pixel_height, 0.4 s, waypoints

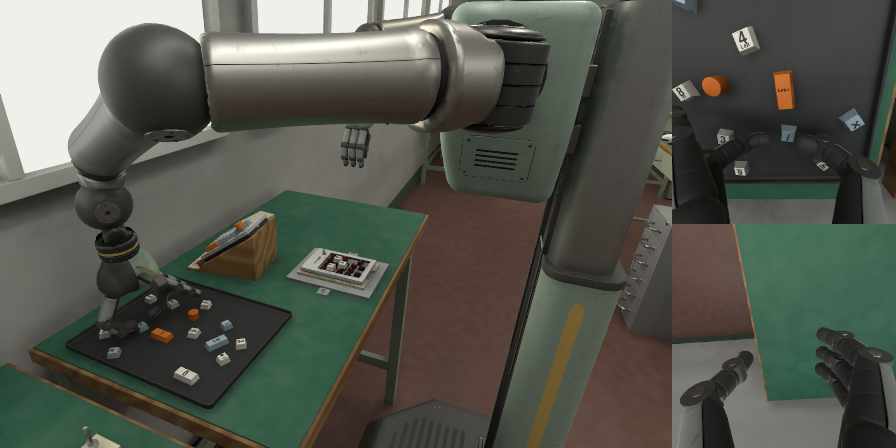R 75 307 1149, 1 100 0, -38 0 -92, 72, tips 0 -45 145, 23 44 147, 0 44 147, -23 44 147. L -329 466 580, 5 100 6, -57 8 -82, 19, tips 0 19 129, 23 -102 130, 0 -18 131, -23 -102 129. Base. Camera 479, 1 41 91, 100 -3 0

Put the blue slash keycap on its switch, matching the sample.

R358156172t500500500i500500500m500500499r500501501 L143324010500500500488t500496500i500500500m500508500r500501500 B500500500
